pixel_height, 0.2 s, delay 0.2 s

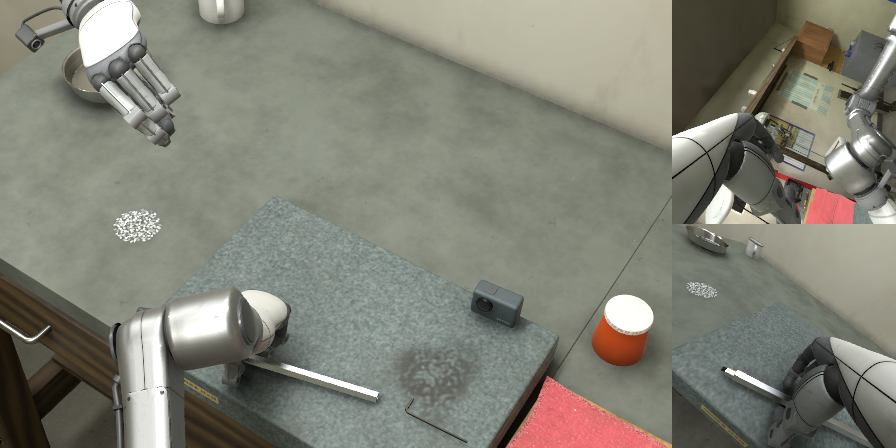R -93 1034 748, -7 100 3, 42 0 91, 15, tips 16 29 122, 18 73 124, 7 47 80, -11 43 71. L -158 689 770, 60 71 -36, -8 50 86, 20, tips 16 -25 122, 17 -76 123, 7 -47 80, -11 -43 71. Camera 1092, 1 73 69, 100 -2 0

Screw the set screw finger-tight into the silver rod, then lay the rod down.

R244332107500500500501t500500500i500501500m500500500r500500499 L167136403500500500501t500500500m500500500r500500499
